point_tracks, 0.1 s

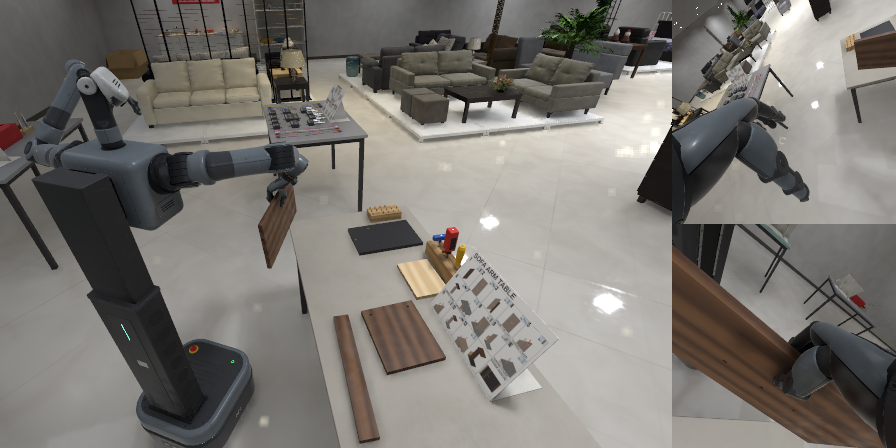R -261 -88 1537, 1 82 57, -100 -4 7, 11, tips 17 32 123, 25 60 124, 6 60 124, -14 59 120. L -937 -484 1520, 2 84 55, -69 41 -60, 96, tips 17 13 122, 29 -106 123, 6 -107 125, -18 -107 121. Base. Camera 1799, -1 -83 -56
0: (273.8, 179.3, 1.468)
1: (280.2, 203.4, 1.536)
2: (273.3, 203.2, 1.538)
3: (0.017, 0.032, 0.123)
4: (0.025, 0.060, 0.124)
5: (0.006, 0.060, 0.124)
6: (-0.014, 0.059, 0.120)
10: (113.3, 85.1, 1.455)
11: (109.1, 116.6, 1.485)
12: (136.9, 111.0, 1.555)
13: (0.017, 0.013, 0.122)
14: (0.029, -0.106, 0.123)
15: (0.006, -0.107, 0.125)
16: (-0.018, -0.107, 0.121)
base: (0.000, 0.000, 0.000)

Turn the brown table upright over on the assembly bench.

0: (280.1, 186.1, 1.466)
1: (285.2, 209.8, 1.534)
2: (280.8, 209.9, 1.534)
3: (0.024, 0.076, 0.098)
4: (0.023, 0.032, 0.110)
5: (0.006, 0.047, 0.118)
6: (-0.014, 0.053, 0.119)
10: (112.7, 85.1, 1.454)
11: (108.5, 116.6, 1.484)
12: (136.4, 111.0, 1.554)
